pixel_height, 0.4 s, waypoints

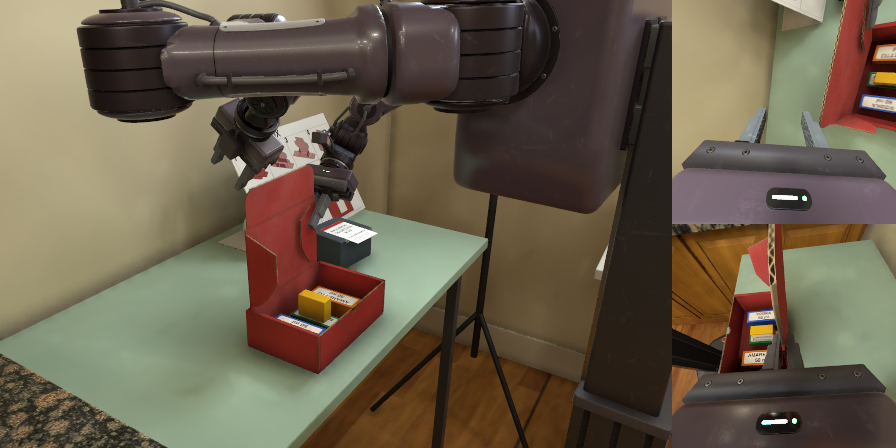R -46 453 1089, -37 64 -67, -86 3 50, 7. L -176 307 963, -42 75 51, 68 63 -37, 50. Base. Camera 632, 1 39 92, 100 -1 0

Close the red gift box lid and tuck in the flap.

R309220179500500500493 L251162321498497510500 B500500500
